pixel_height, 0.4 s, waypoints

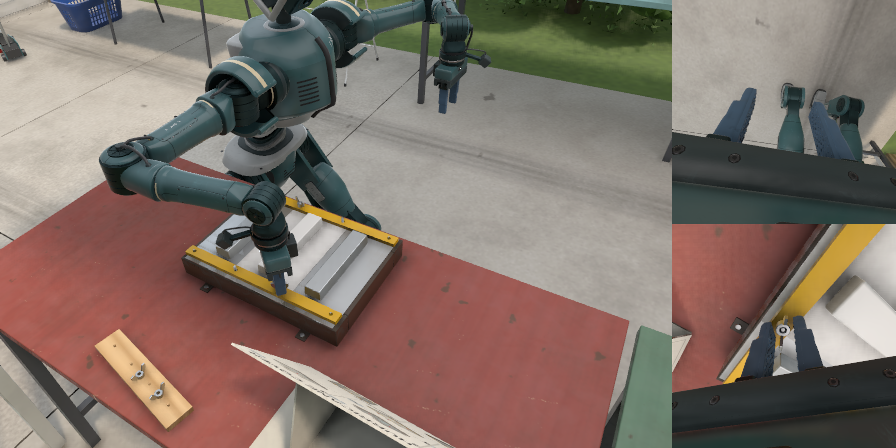R -152 757 681, 0 100 0, -31 0 95, 21. L 277 698 1276, 1 100 -1, -55 0 -83, 57. Base. Camera 842, -3 66 75, 100 5 0

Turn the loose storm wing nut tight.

R278280093500500500507 L447103144 B500500500
